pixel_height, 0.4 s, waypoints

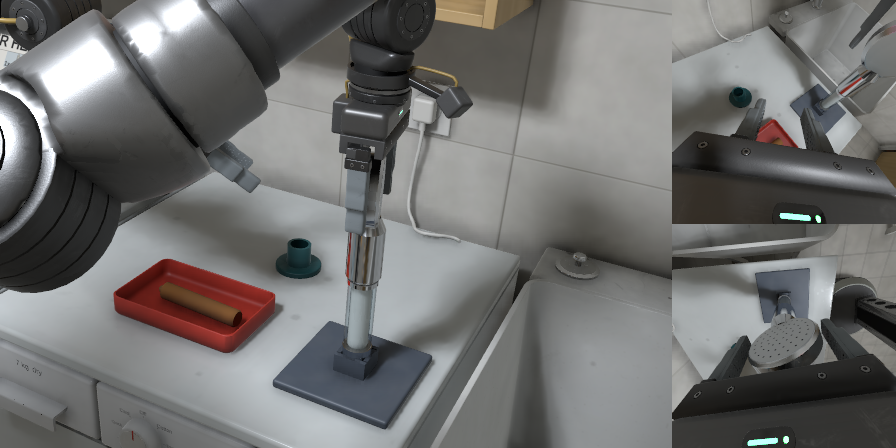R 60 370 781, 0 100 0, -31 0 -95, 98. L -89 392 893, 74 64 19, 24 0 -97, 50. Base. Camera 608, 3 46 89, 100 -6 0

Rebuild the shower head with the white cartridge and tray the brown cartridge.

R368201237500394500500 L243170216500500500500 B500500501
